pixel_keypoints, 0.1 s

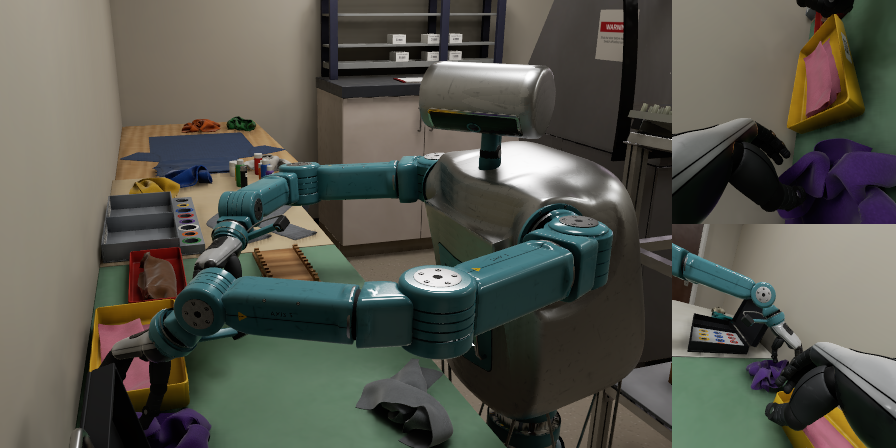R -183 146 1078, 18 96 -21, -53 -9 -84, 26, tips 15 26 124, 21 67 126, 4 67 125. L -284 256 907, -23 96 13, 84 26 -47, 44, tips 15 -17 124, 21 -76 125, 4 -76 125. Base. Camera 589, 0 -95 -31

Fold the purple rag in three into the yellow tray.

R378526500396631498379632502t500500500i500499500m500500500 L310665503311802501277773504t500500500i500500500m500500500 B500500500
